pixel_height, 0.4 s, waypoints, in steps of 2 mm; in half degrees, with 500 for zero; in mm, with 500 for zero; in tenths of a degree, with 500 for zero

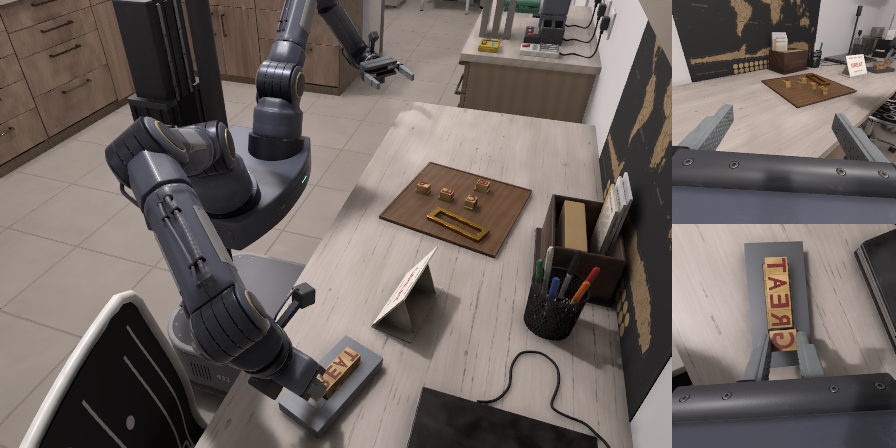R -46 634 449, 36 89 27, 77 -12 -63, 27. L 172 563 1476, 44 7 -89, -90 5 -44, 110. Base. Camera 1450, -1 60 80, 100 1 0

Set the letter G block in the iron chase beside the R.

R310387400500500500473 L393080444500500500500
